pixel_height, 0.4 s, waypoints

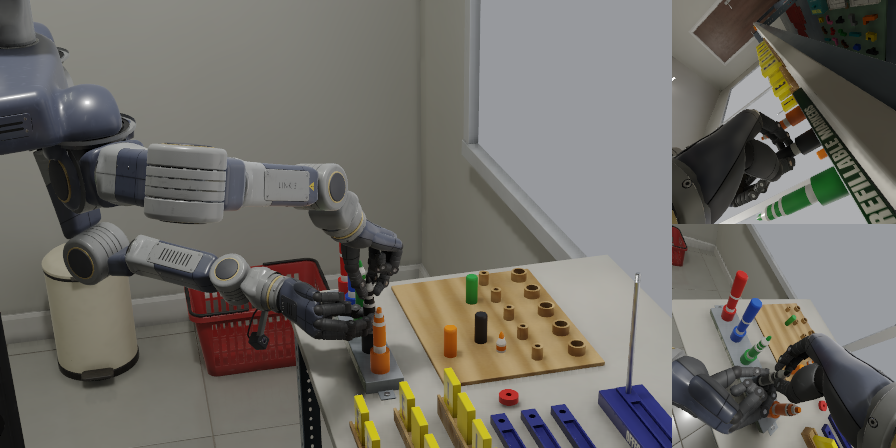R 19 779 1500, 0 100 -1, 69 1 72, 7, tips 15 37 124, 24 59 125, 6 58 125, -10 42 56, -21 41 52. L 16 833 1501, 100 6 8, -8 1 100, 12, tips 15 -32 124, 24 -59 126, 7 -60 126, -10 -43 56, -22 -41 51. Base. Camera 905, -2 41 91, 100 4 0

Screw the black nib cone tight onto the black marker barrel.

R366287125500566499493t501512496i499494498m500494497r500502499l501499501 L366317072500500500488t502481493i498513495m499508497r500500500l500500500 B500500500
